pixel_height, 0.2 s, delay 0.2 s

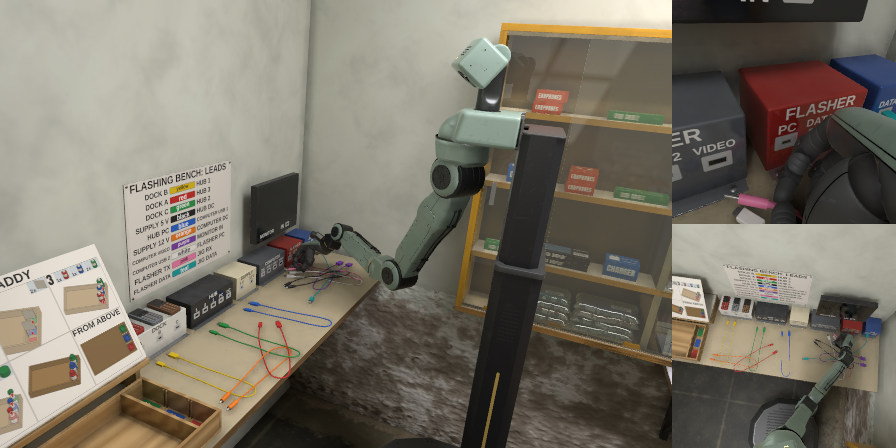R -97 811 1840, -46 87 -19, -37 0 93, 0, tips 23 45 129, 28 62 131, 8 53 82, -14 49 74. Base. Camera 817, 2 31 95, 100 -7 0

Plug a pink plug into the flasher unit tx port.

R300255062500519500500t500505497i499494496m500501494r500502495 B500500500
